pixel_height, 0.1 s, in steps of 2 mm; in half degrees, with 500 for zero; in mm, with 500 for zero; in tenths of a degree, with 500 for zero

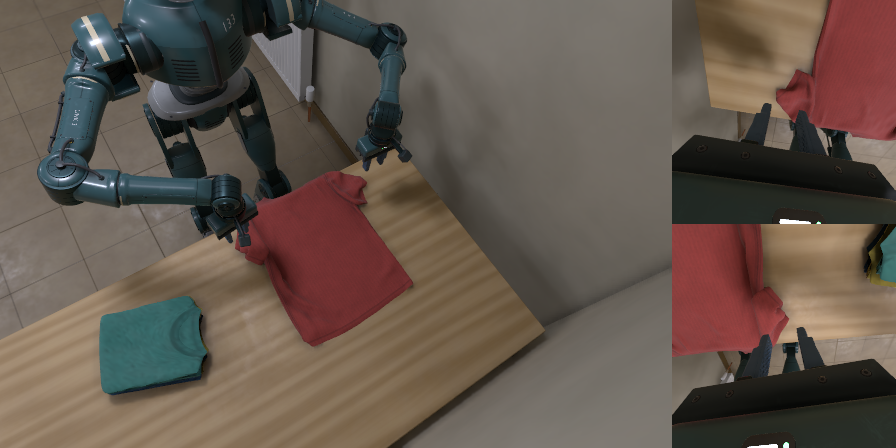R -161 1057 476, -1 100 1, -77 0 -64, 36. L 190 1053 701, 0 100 1, -87 1 -50, 35. Base. Camera 2010, 7 90 43, 100 -8 0

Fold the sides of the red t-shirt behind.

R242239464500485500500 L371170466499507500500 B500500500
